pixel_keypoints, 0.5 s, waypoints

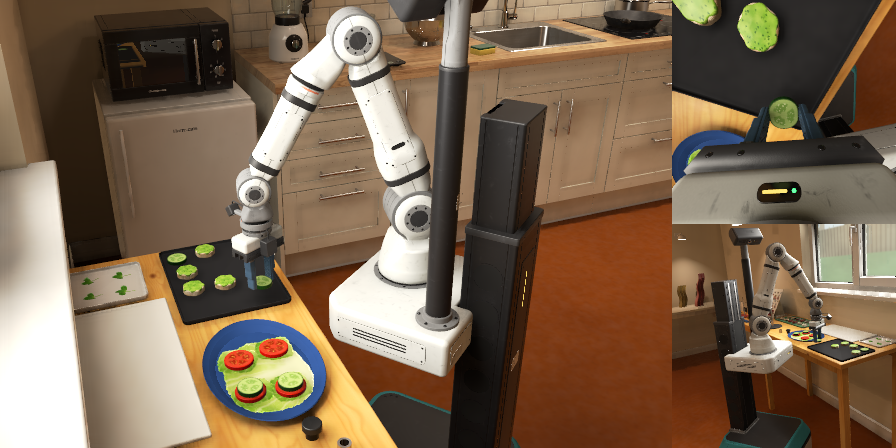R -168 123 1580, 2 89 45, 67 -35 66, 41. Base. Camera 870, -1 -89 -45

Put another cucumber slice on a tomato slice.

R411528434407612436424594437 B500500499
